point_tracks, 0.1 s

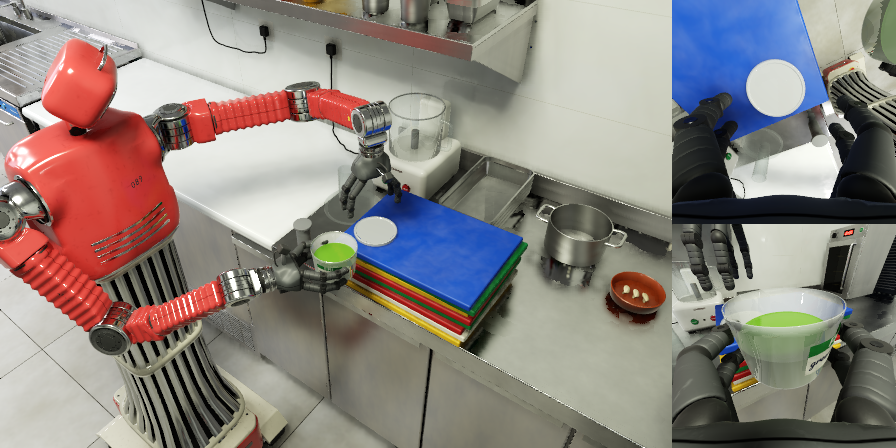R -9 89 1306, 91 -22 35, 41 57 -71, 97, tips 18 -56 147, 18 57 147, -18 54 147, -18 -52 147. L 89 -56 1392, 4 77 64, -91 29 -30, 117, tips 19 67 147, 18 -66 147, -18 -66 146, -18 66 147. Camera 1117, -4 -77 -64
0: (283.7, 273.4, 1.264)
1: (321.5, 245.8, 1.347)
2: (341.4, 276.1, 1.264)
3: (0.018, -0.056, 0.147)
4: (0.018, 0.057, 0.147)
5: (-0.018, 0.054, 0.147)
6: (-0.018, -0.052, 0.147)
10: (370.2, 161.2, 1.316)
11: (345.8, 208.6, 1.372)
12: (393.7, 193.6, 1.413)
13: (0.019, 0.067, 0.147)
14: (0.018, -0.066, 0.147)
15: (-0.018, -0.066, 0.146)
16: (-0.018, 0.066, 0.147)

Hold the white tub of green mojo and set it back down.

0: (283.4, 273.0, 1.263)
1: (322.5, 247.3, 1.341)
2: (339.8, 273.7, 1.268)
3: (0.018, -0.031, 0.147)
4: (0.018, 0.014, 0.143)
5: (-0.018, 0.013, 0.142)
6: (-0.018, -0.013, 0.142)
10: (373.3, 168.3, 1.339)
11: (349.4, 214.6, 1.396)
12: (396.3, 199.4, 1.436)
13: (0.019, 0.067, 0.146)
15: (-0.018, -0.067, 0.147)
